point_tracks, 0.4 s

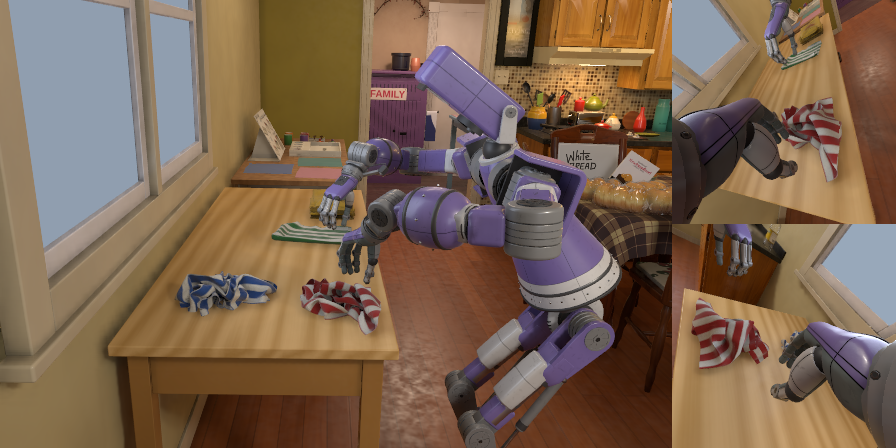R 7 -2 1593, -9 97 22, -64 12 -76, 36, tips 15 21 125, 21 72 126, 4 73 125, -13 74 121. L 57 113 1284, -7 92 37, 49 36 -80, 38, tips 15 -20 124, 21 -74 125, 4 -74 126, -13 -74 122. Base. Camera 1450, 2 -95 -30
0: (341.3, 180.9, 1.566)
1: (343.6, 221.1, 1.615)
2: (331.2, 223.4, 1.572)
3: (0.015, 0.021, 0.125)
4: (0.021, 0.072, 0.126)
5: (0.004, 0.073, 0.125)
6: (-0.013, 0.074, 0.121)
10: (364.5, 223.9, 1.239)
11: (366.5, 277.4, 1.261)
12: (353.3, 266.6, 1.307)
13: (0.015, -0.020, 0.124)
14: (0.021, -0.074, 0.125)
15: (0.004, -0.074, 0.126)
16: (-0.013, -0.074, 0.122)
base: (0.000, 0.000, 0.000)

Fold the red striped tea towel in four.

0: (341.2, 180.9, 1.566)
1: (343.6, 221.1, 1.615)
2: (331.2, 223.4, 1.572)
4: (0.021, 0.073, 0.126)
10: (366.1, 245.3, 1.258)
11: (367.2, 298.4, 1.274)
12: (359.2, 287.0, 1.326)
15: (0.004, -0.074, 0.125)
16: (-0.013, -0.075, 0.122)
